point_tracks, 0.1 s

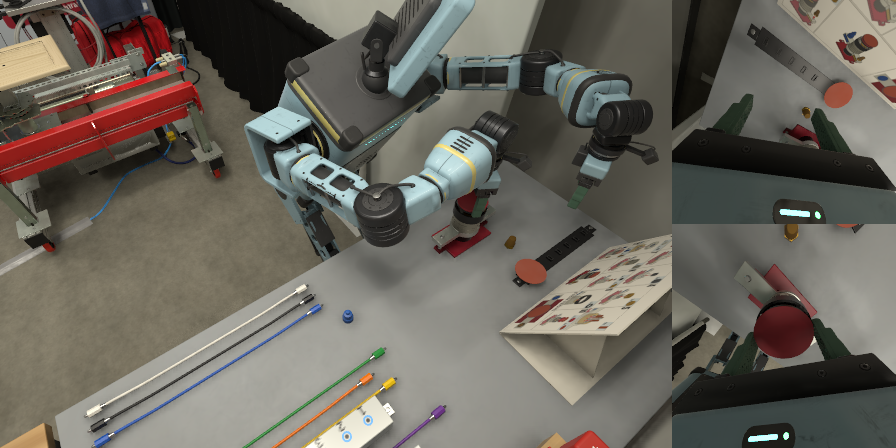R 341 -60 1000, 4 64 77, 3 76 -64, 74. L 581 -78 957, 4 64 77, -58 64 -50, 82. Base. Camera 884, -4 -64 -77
0: (483.4, 162.7, 0.908)
1: (466.9, 185.8, 1.031)
2: (476.4, 213.2, 0.970)
10: (601.8, 151.5, 0.865)
11: (572.3, 203.7, 0.931)
12: (583.8, 178.0, 0.983)
base: (0.000, 0.000, 0.000)

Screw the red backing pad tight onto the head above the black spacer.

0: (483.5, 162.7, 0.908)
1: (475.1, 188.1, 1.024)
2: (467.7, 210.7, 0.976)
10: (601.8, 151.4, 0.865)
11: (572.3, 203.6, 0.932)
12: (583.8, 177.9, 0.983)
